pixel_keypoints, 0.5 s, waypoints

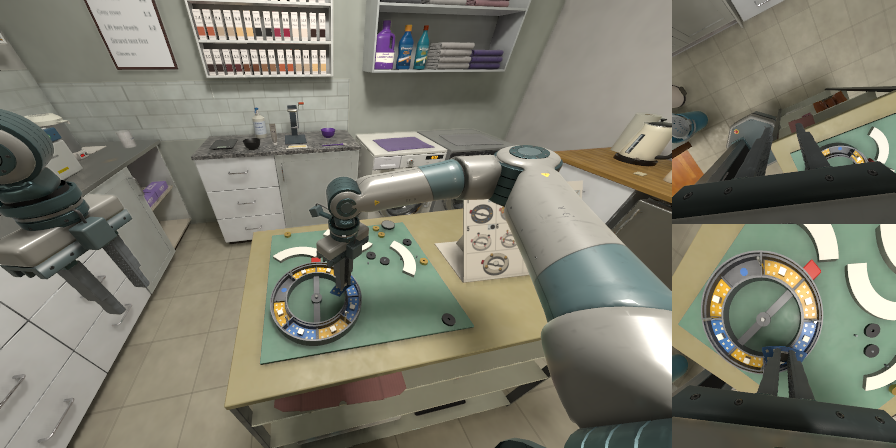R 20 156 609, 1 81 59, 74 -40 54, 13. L -370 123 397, 0 80 60, 9 -59 80, 44. Base. Camera 1427, 0 -80 -60

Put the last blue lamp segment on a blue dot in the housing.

R437526556441578551445568552 L246526498305581499275626499 B500500500
